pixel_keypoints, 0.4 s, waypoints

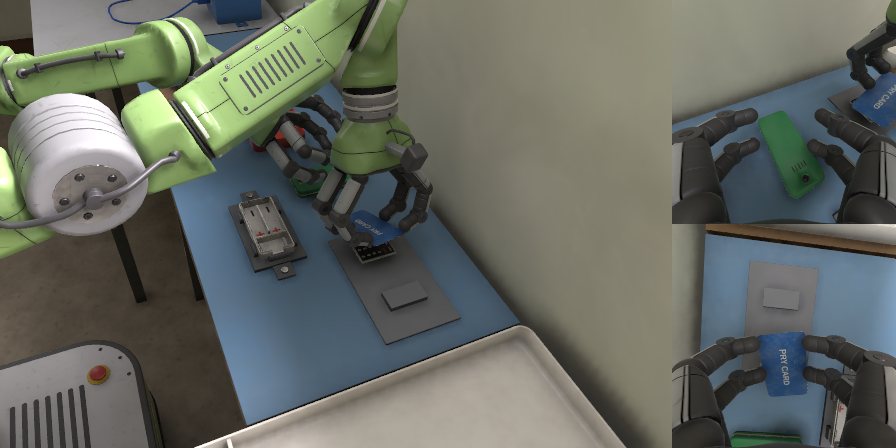R 49 12 647, 7 88 47, -86 30 -42, 39, tips 18 -30 131, 18 25 131, -18 27 131, -18 -27 131. L -5 -103 761, 82 46 34, -9 69 -72, 58, tips 18 40 143, 18 -35 139, -18 -35 139, -18 35 139. Base. Camera 513, 5 -71 -71

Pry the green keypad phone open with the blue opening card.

R535375499554505496524521506t500504498i500495497m500493498r500506498 L427351461506419502489368501t500498495i500496500m500497500r500503500 B500500500
